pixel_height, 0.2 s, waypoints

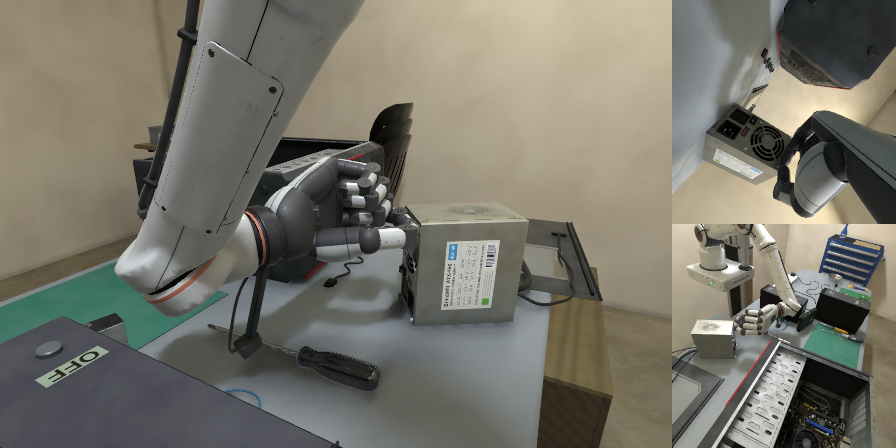R 105 167 480, 100 2 3, -2 -8 100, 0, tips 23 54 155, 27 76 157, 9 64 89, -14 61 80, -31 59 73. Camera 314, 0 33 95, 100 1 0

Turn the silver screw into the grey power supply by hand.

R418224145461500498500t501498500i500502500m500499501r500499500l501500500
